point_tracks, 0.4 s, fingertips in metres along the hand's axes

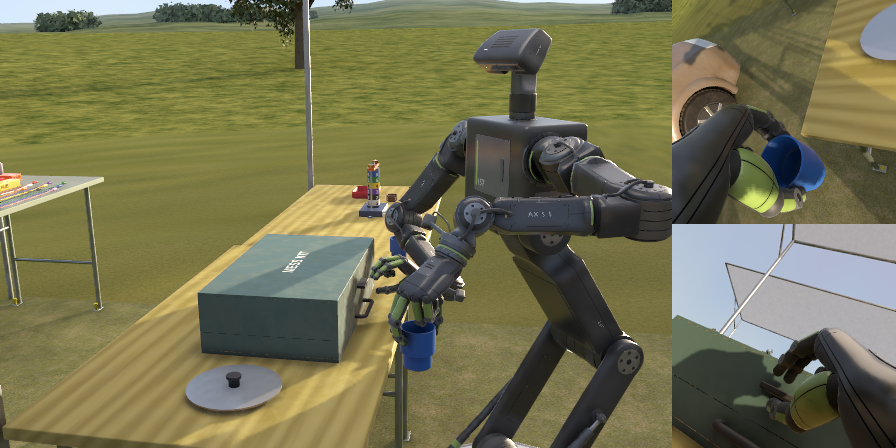R 108 149 1730, -88 37 -29, -27 -90 -34, 25, tips 15 27 124, 23 67 125, 6 66 125, -10 40 66, -22 39 60. L 144 189 1192, 2 97 24, 87 -14 48, 54, tips 15 -14 124, 23 -83 125, 6 -83 125, -10 -43 56, -22 -42 51. Base. Camera 668, -2 -97 -24
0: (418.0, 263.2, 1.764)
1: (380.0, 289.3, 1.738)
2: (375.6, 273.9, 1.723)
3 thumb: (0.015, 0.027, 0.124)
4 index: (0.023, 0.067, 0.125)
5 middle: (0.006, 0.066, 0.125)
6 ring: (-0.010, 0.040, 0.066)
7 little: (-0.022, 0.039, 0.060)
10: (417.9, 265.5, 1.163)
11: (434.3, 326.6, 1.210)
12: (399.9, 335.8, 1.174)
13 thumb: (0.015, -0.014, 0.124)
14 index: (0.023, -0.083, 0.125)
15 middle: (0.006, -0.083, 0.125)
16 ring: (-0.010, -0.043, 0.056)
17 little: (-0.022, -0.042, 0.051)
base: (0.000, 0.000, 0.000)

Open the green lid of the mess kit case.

0: (413.2, 263.2, 1.766)
1: (375.2, 289.4, 1.740)
2: (370.7, 273.9, 1.725)
7 little: (-0.021, 0.039, 0.059)
10: (417.8, 265.5, 1.163)
11: (430.8, 327.5, 1.206)
12: (403.4, 334.8, 1.178)
13 thumb: (0.016, -0.029, 0.122)
14 index: (0.023, -0.075, 0.125)
15 middle: (0.007, -0.075, 0.124)
16 ring: (-0.011, -0.042, 0.056)
17 little: (-0.021, -0.042, 0.051)
